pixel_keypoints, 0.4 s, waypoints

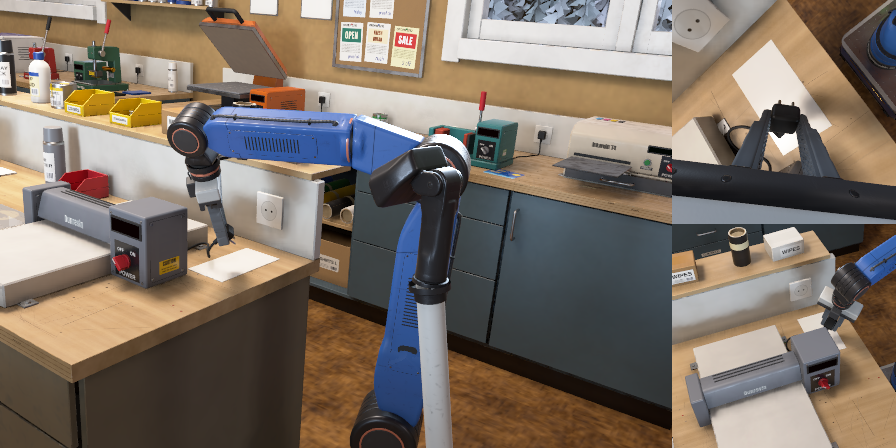R -256 22 1484, 10 77 63, 16 61 -78, 35. Camera 585, 7 -95 -30

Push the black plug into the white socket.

R376447532396493528400500548
